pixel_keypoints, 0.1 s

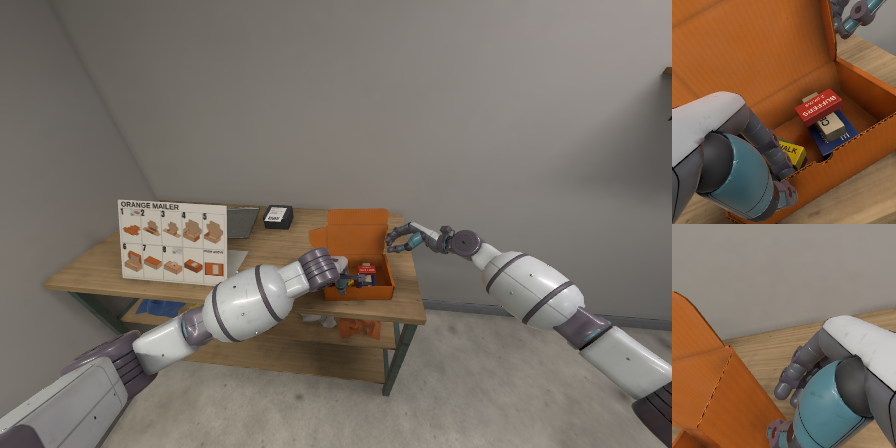R 201 76 830, -83 43 35, 2 -61 79, 24, tips 22 37 152, 30 80 154, 6 82 154. L 22 214 755, 15 80 58, -8 60 -80, 0, tips 21 -50 153, 30 -68 154, 6 -67 154. Base. Head 5 37. Camera 1534, 0 -80 -60

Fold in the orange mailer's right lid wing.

R594510500563538494560522505t500497501i500501501m500501500 L500557504505599503506591503t501474489i500517493m500505498 B500500500
